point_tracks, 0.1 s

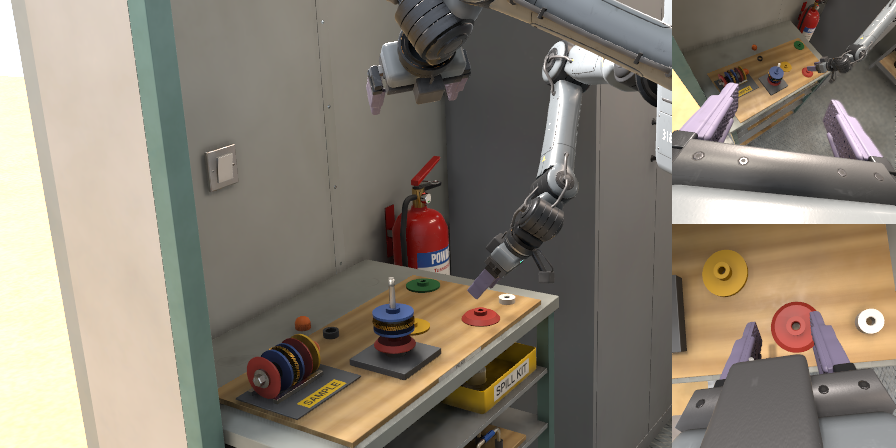R 307 128 1974, -46 66 59, 58 -29 77, 56. L 102 -171 1251, -4 27 96, 98 -19 9, 94. Base. Camera 835, -7 -95 -30
0: (514.9, 247.3, 1.903)
1: (473.6, 290.6, 1.945)
2: (490.1, 278.5, 2.003)
10: (423.4, 53.8, 1.136)
11: (453.6, 85.7, 1.256)
12: (370.1, 101.5, 1.246)
base: (0.000, 0.000, 0.000)

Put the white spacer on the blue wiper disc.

0: (525.9, 248.0, 1.934)
1: (485.4, 288.7, 1.986)
2: (505.2, 277.5, 2.038)
10: (423.3, 53.9, 1.136)
11: (453.5, 85.8, 1.257)
12: (370.0, 101.5, 1.246)
